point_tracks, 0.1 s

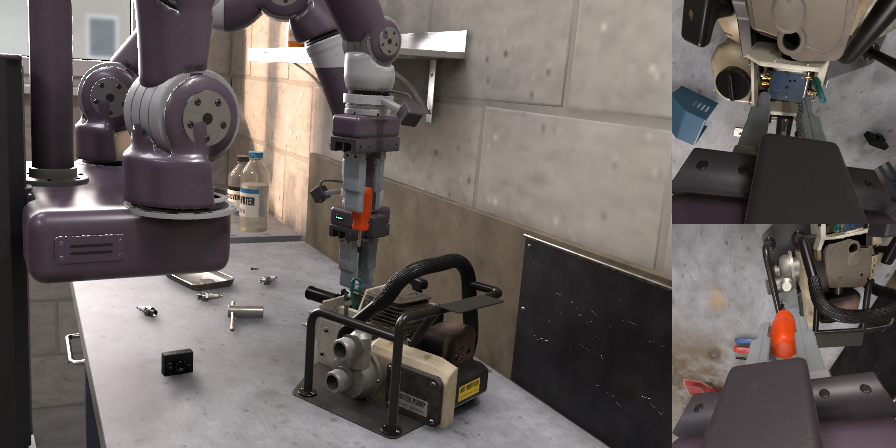R 37 -31 1078, -5 98 20, 67 -11 73, 25. L 34 91 1274, -6 98 20, -73 9 -67, 31. Base. Camera 1394, 5 -98 -20
0: (366.2, 116.1, 1.054)
1: (350.7, 202.4, 1.061)
2: (371.2, 199.5, 1.095)
10: (360.2, 206.9, 1.250)
11: (344.5, 279.1, 1.256)
12: (366.2, 274.9, 1.291)
base: (0.000, 0.000, 0.000)

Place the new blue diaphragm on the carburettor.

0: (366.3, 116.0, 1.054)
1: (356.6, 201.5, 1.070)
2: (365.7, 200.2, 1.085)
10: (360.3, 207.4, 1.250)
11: (343.2, 279.8, 1.255)
12: (367.4, 275.1, 1.293)
